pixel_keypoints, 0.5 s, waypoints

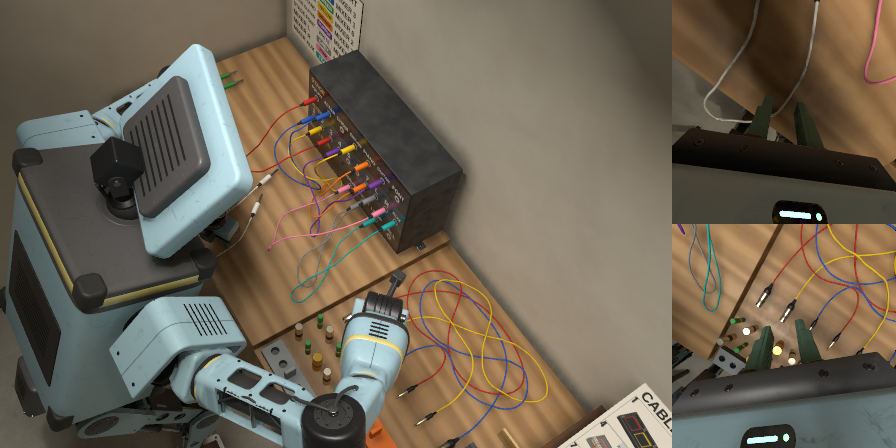R 92 207 1469, 3 19 98, 97 22 -7, 30. L -292 41 1702, 0 45 89, 87 44 -22, 29. Base. Camera 1519, 5 -54 -84

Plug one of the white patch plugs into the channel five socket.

R543634500 L397463533422473537406461536 B500500500
